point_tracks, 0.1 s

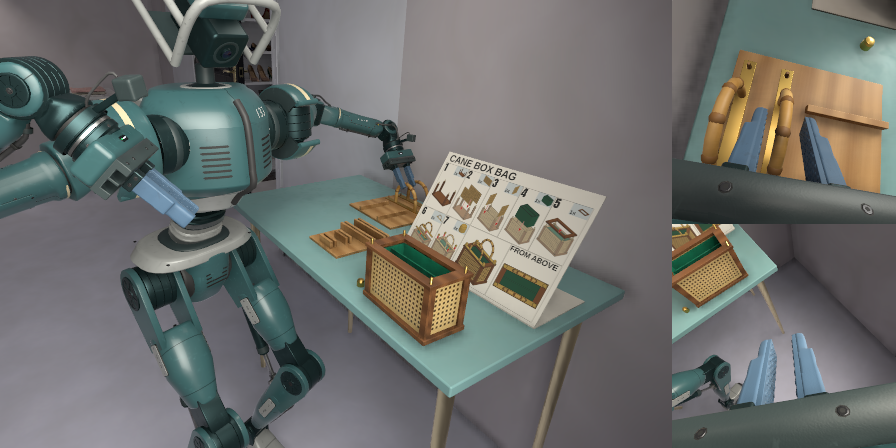R -190 -15 535, 68 64 36, 12 39 -91, 17. L 245 -135 1456, 32 93 -21, -86 19 -48, 32. Base. Camera 1321, 2 -92 -40
0: (99.4, 143.7, 0.492)
1: (186.5, 205.8, 0.552)
2: (180.4, 216.3, 0.519)
10: (394.4, 152.2, 1.481)
11: (400.6, 184.5, 1.443)
12: (412.4, 182.4, 1.468)
base: (0.000, 0.000, 0.000)

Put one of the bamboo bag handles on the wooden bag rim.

0: (99.4, 143.8, 0.492)
1: (186.4, 205.8, 0.552)
2: (180.4, 216.4, 0.518)
10: (394.3, 153.6, 1.483)
11: (400.5, 186.0, 1.446)
12: (412.3, 183.8, 1.471)
